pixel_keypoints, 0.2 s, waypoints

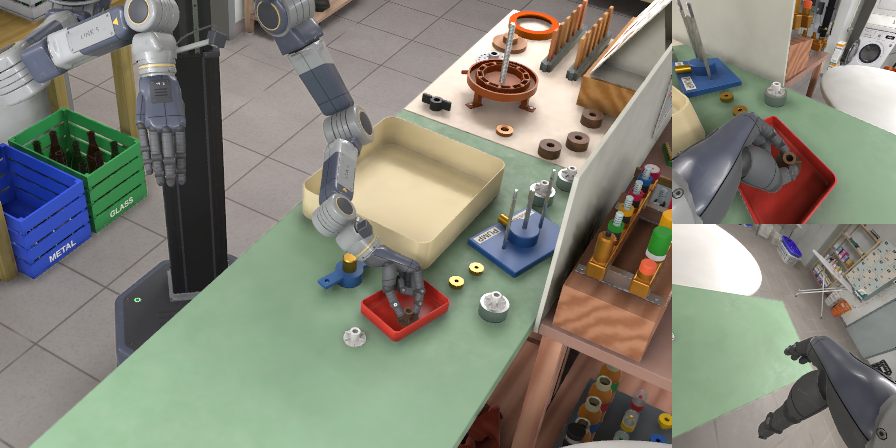R -270 -112 1492, -5 77 64, 21 63 -75, 96, tips 15 -12 123, 21 106 124, 4 106 125, -13 107 122, -28 104 102. L 143 168 1762, 17 99 -3, -95 15 -26, 9, tips 17 -29 125, 16 -62 126, 7 -45 63, -10 -43 56, -22 -42 51. Base. Camera 1268, 5 -77 -64

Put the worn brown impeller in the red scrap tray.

R334307500337370500342430500 L560536500563628500578623501t500504500i499496500m500500500r500500500l500500500 B500500500
